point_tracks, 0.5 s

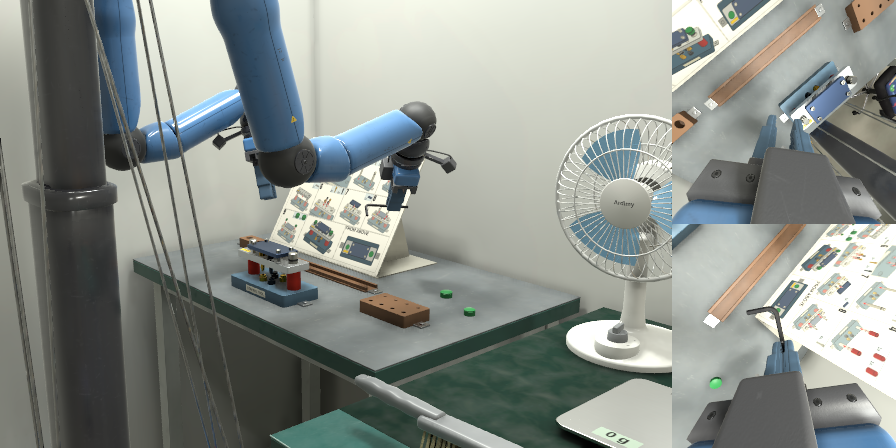R 123 -44 1668, -15 69 71, -7 -72 69, 4. L -150 -67 1733, 18 98 -4, -17 -1 -99, 23. Base. Camera 511, 0 -97 -23
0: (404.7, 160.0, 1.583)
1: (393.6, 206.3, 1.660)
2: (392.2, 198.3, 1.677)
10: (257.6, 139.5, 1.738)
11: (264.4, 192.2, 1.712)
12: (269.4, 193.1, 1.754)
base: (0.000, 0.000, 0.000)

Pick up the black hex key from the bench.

0: (373.3, 176.5, 1.543)
1: (353.1, 206.7, 1.642)
2: (350.7, 197.9, 1.649)
10: (303.0, 142.9, 1.693)
11: (316.6, 190.1, 1.638)
12: (311.8, 197.8, 1.677)
